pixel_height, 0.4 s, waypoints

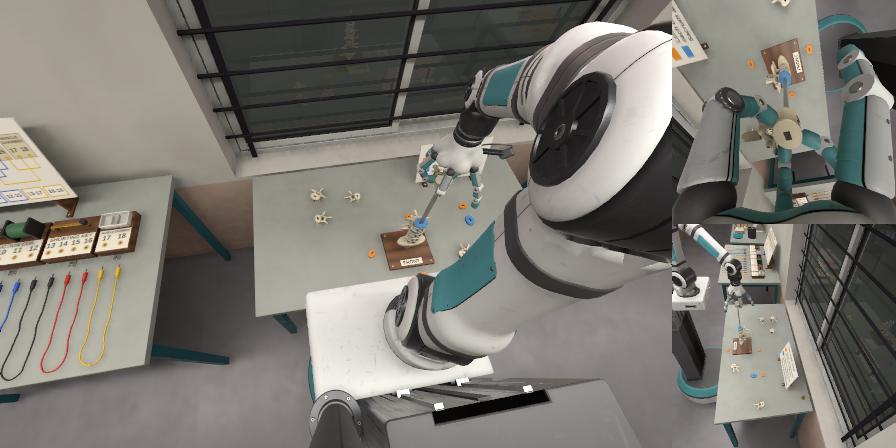R 268 568 430, -1 100 0, -88 -1 -48, 36, tips 0 -24 132, 89 -29 145, 16 22 133, -15 22 133, -89 -29 145. Base. Camera 981, 0 88 48, 100 0 0

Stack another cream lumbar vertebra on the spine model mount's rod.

R440183406500500500485t500504497i503499499m497496498r504498498l496498498 B500500500
